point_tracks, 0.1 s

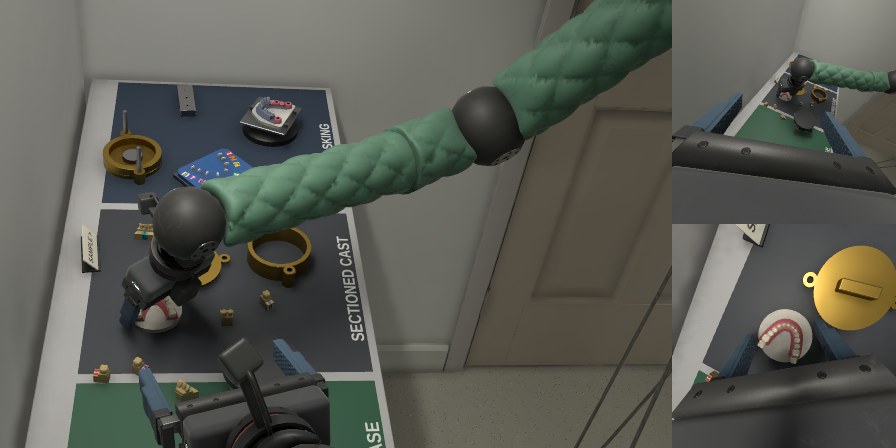R -250 111 1261, -35 54 77, 67 -43 61, 81. L -103 127 794, -41 -32 85, 91 -16 38, 110. Camera 948, 11 -75 -65
0: (172.4, 259.2, 1.169)
1: (123.7, 321.4, 1.230)
2: (181.7, 286.0, 1.292)
10: (263.7, 441.5, 0.692)
11: (286.1, 352.7, 0.819)
12: (142.1, 385.7, 0.770)

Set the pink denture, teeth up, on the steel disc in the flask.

0: (173.0, 259.4, 1.170)
1: (128.2, 319.1, 1.235)
2: (178.7, 288.2, 1.289)
10: (263.9, 441.3, 0.692)
11: (286.2, 352.6, 0.819)
12: (142.2, 385.6, 0.770)
